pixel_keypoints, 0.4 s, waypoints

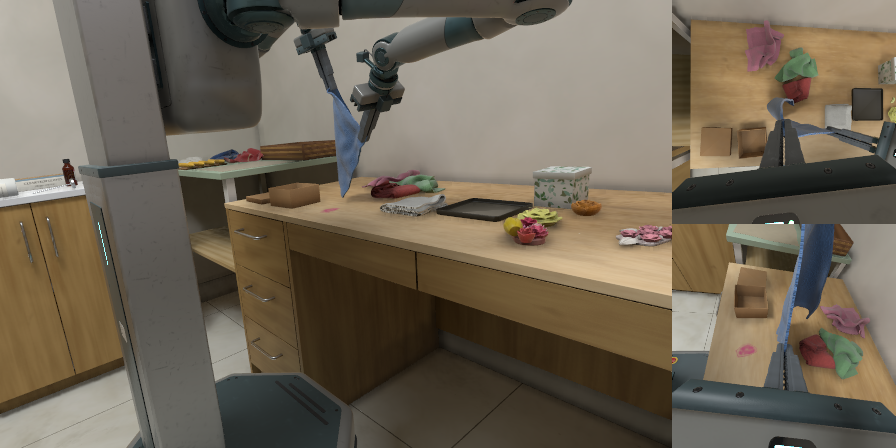R 78 -245 1121, -19 57 80, 87 -29 41, 3. L -15 -423 1232, 34 89 31, 71 -3 -70, 4. Base. Camera 962, -9 -97 -23

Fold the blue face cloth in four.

R536295484523358473533355478 L476245510491303503486305497 B500500500
